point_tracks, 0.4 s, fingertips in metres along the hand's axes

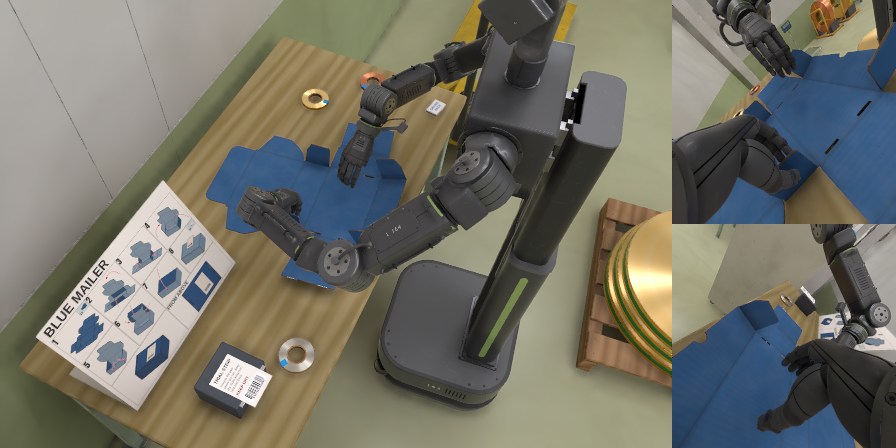R 58 -133 1550, -8 54 84, -47 72 -51, 67, tips 13 0 105, 18 79 105, 4 79 105, -11 80 102, -23 80 90. L -113 -21 1526, 8 52 85, -49 77 -42, 19, tips 13 -23 104, 18 -55 105, 3 -54 105, -11 -55 102, -24 -57 92. Base. Camera 1328, 1 -55 -83
0: (362.4, 142.1, 1.450)
1: (364.5, 161.2, 1.572)
2: (349.4, 183.5, 1.528)
3 thumb: (0.013, 0.000, 0.105)
4 index: (0.018, 0.079, 0.105)
5 middle: (0.004, 0.079, 0.105)
6 ring: (-0.011, 0.080, 0.102)
7 little: (-0.023, 0.080, 0.090)
10: (284.5, 188.6, 1.424)
11: (287.6, 220.7, 1.518)
12: (295.3, 209.3, 1.534)
13 thumb: (0.013, -0.023, 0.104)
14 index: (0.018, -0.055, 0.105)
15 middle: (0.003, -0.054, 0.105)
16 ring: (-0.011, -0.055, 0.102)
17 little: (-0.024, -0.057, 0.092)
base: (0.000, 0.000, 0.000)

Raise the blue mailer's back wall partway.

0: (350.8, 168.5, 1.504)
1: (356.7, 184.6, 1.627)
2: (342.2, 208.4, 1.582)
3 thumb: (0.013, -0.002, 0.105)
4 index: (0.018, 0.081, 0.105)
5 middle: (0.004, 0.080, 0.105)
6 ring: (-0.011, 0.081, 0.102)
7 little: (-0.023, 0.081, 0.090)
10: (281.7, 187.7, 1.427)
11: (289.9, 217.6, 1.523)
12: (293.8, 211.7, 1.532)
13 thumb: (0.014, -0.041, 0.099)
14 index: (0.018, -0.044, 0.102)
15 middle: (0.003, -0.049, 0.103)
17 little: (-0.023, -0.057, 0.091)
